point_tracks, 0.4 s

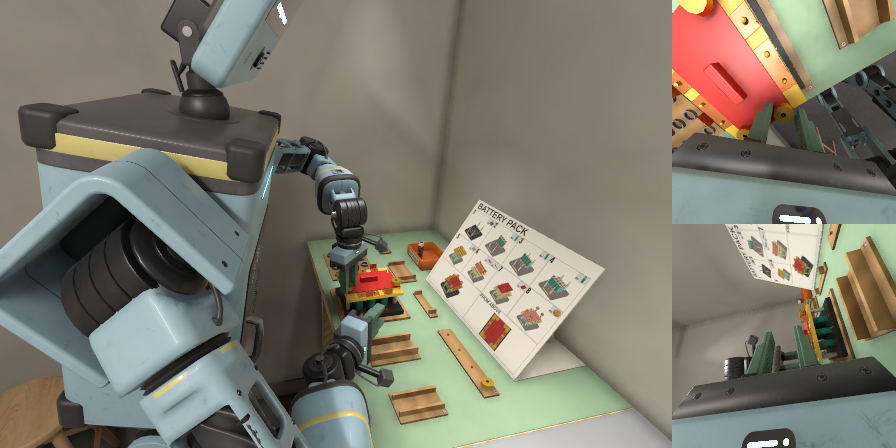R 93 202 789, 54 -34 77, 0 92 40, 28. L 34 163 963, 0 92 40, -56 33 -76, 32. Base. Camera 633, 0 -92 -40
0: (349.4, 348.0, 0.697)
1: (377.6, 305.9, 0.780)
2: (376.7, 323.8, 0.799)
10: (348.3, 243.7, 0.915)
11: (342.3, 288.3, 0.943)
12: (352.6, 279.5, 0.982)
base: (0.000, 0.000, 0.000)

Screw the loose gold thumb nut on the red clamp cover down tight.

0: (349.5, 348.1, 0.697)
1: (377.7, 305.9, 0.780)
2: (376.7, 323.9, 0.799)
10: (347.9, 243.8, 0.916)
11: (350.4, 289.1, 0.940)
12: (344.5, 278.9, 0.986)
